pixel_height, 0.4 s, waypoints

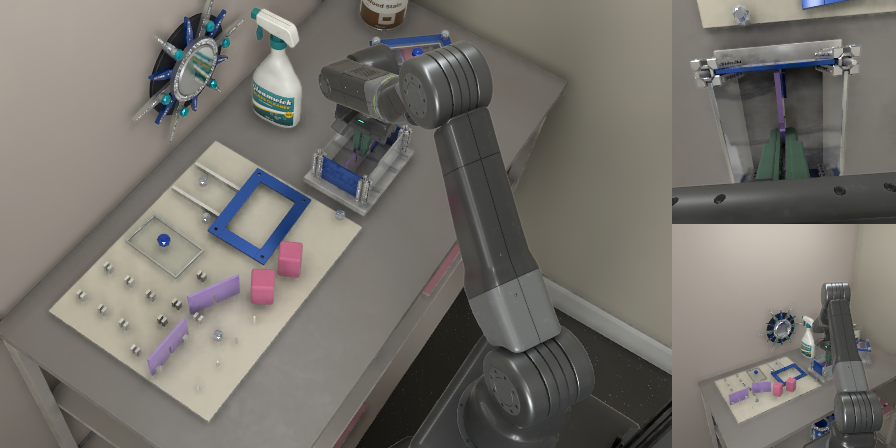R 156 1371 1089, 0 100 0, -84 0 54, 3. Base. Camera 1445, 6 83 55, 100 -8 0

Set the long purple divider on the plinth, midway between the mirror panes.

R360147073500500500514 B500500500
